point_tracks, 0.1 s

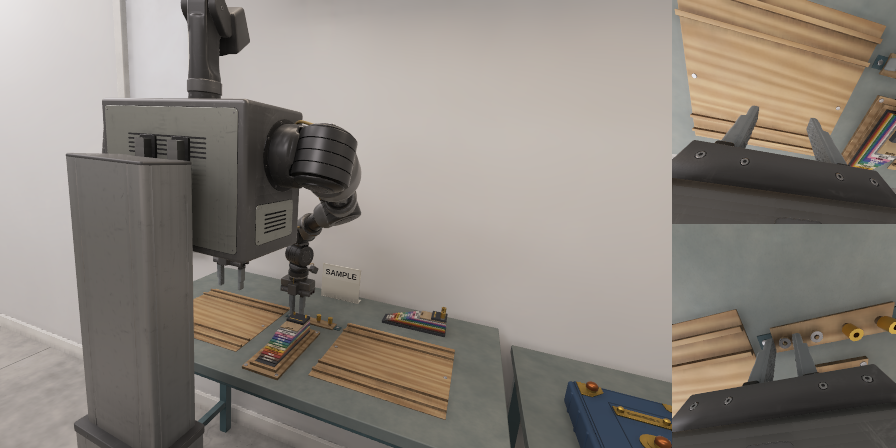R -137 305 1236, -7 98 21, 93 14 -35, 25. L -353 200 1188, -7 98 21, 93 14 -35, 68. Base. Camera 1437, 7 -98 -21
0: (297.3, 277.8, 1.211)
1: (290.1, 308.8, 1.244)
2: (301.5, 311.7, 1.228)
10: (230.1, 248.2, 1.163)
11: (240.8, 285.1, 1.172)
12: (219.3, 280.0, 1.203)
base: (0.000, 0.000, 0.000)

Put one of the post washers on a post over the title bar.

0: (297.5, 277.9, 1.210)
1: (292.5, 309.4, 1.240)
2: (299.5, 311.2, 1.231)
10: (230.1, 248.1, 1.163)
11: (240.8, 285.1, 1.172)
12: (219.3, 280.0, 1.203)
